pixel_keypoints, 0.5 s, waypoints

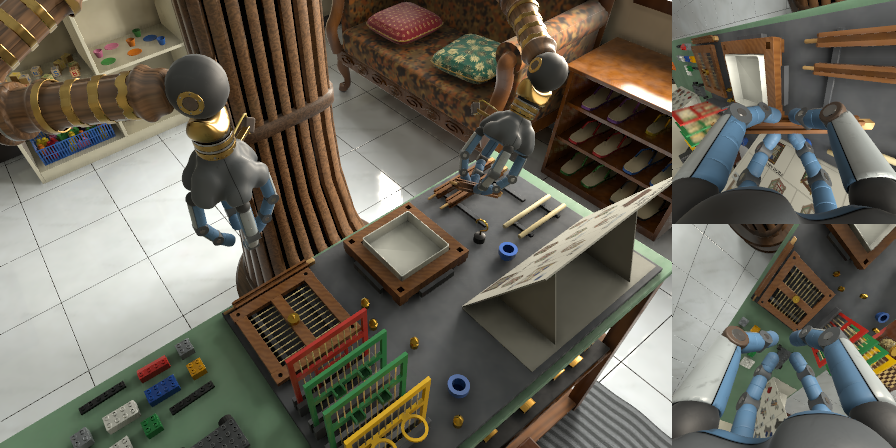R -161 11 869, 7 68 73, 51 61 -61, 30, tips 0 -25 179, 24 0 179, 0 25 179, -25 0 179. L 330 -95 1189, -44 82 37, 8 -37 92, 26, tips 0 23 178, 21 2 177, -2 -23 177, -23 -2 177. Base. Camera 973, -7 -68 -73

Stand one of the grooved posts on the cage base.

R390431500401496498411521502i500500500m500501500r500500500 L662384480621440437626441445t500493496i490491495m508510495r511510494 B500500500
